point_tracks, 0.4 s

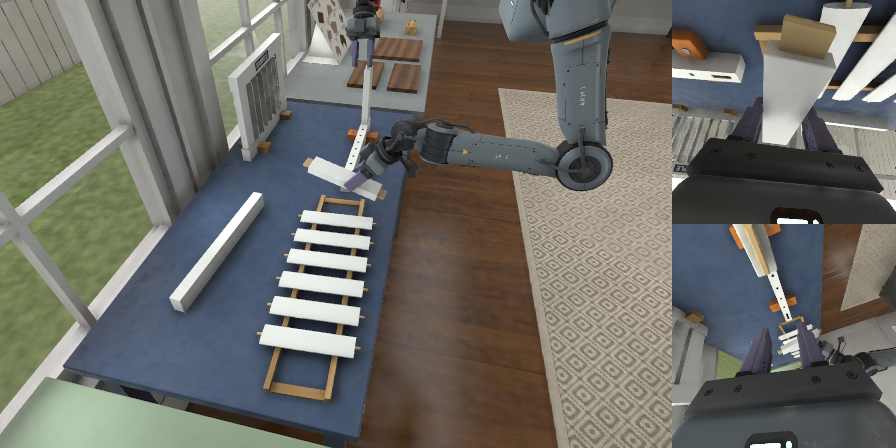R 82 -503 1229, -3 97 25, 94 11 -32, 37. L 49 -122 1069, -60 43 68, -35 62 -70, 53. Base. Camera 767, 0 -73 -68
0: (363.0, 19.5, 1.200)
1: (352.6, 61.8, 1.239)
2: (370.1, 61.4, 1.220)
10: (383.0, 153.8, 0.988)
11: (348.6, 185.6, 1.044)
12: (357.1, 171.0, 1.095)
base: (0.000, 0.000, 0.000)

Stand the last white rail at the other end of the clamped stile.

0: (350.5, 35.4, 1.155)
1: (341.3, 79.3, 1.182)
2: (362.2, 75.1, 1.146)
10: (385.2, 161.4, 0.967)
11: (344.1, 181.4, 1.028)
12: (355.8, 170.9, 1.071)
